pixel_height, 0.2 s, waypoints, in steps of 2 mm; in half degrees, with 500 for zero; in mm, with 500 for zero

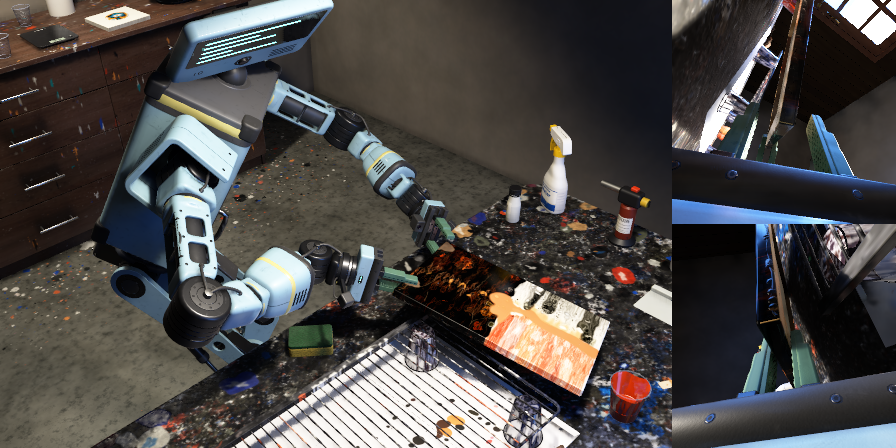R 106 944 1134, 95 30 -5, -30 95 -10, 16. L 206 999 1338, 26 -1 -96, 31 -95 10, 50. Camera 1830, -3 57 82, 100 5 0

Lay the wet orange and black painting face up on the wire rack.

R409284443500500501486 L447248416500500500500
